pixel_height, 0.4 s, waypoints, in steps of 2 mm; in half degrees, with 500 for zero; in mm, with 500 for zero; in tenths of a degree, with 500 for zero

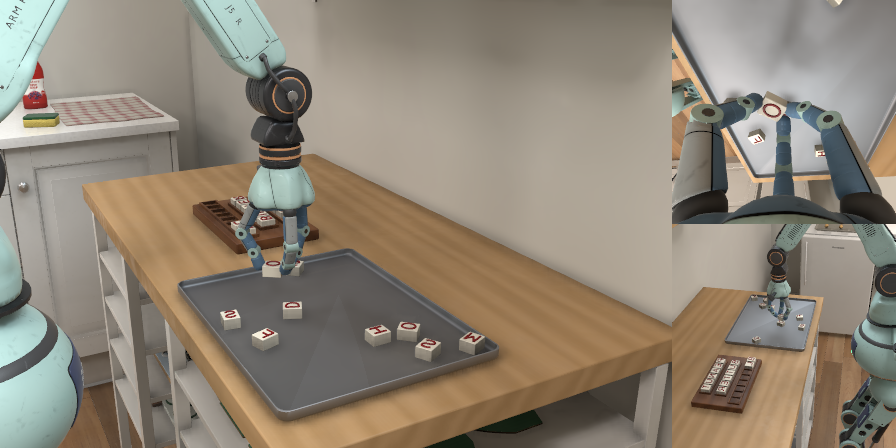R -81 419 1022, 0 100 -1, 99 0 -16, 22, tips 0 -35 147, 9 5 147, -9 5 147. Base. Camera 1377, 0 33 94, 100 1 0

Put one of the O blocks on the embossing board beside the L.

R261228479501467500485t500507498i497496498m503496498 B500500500
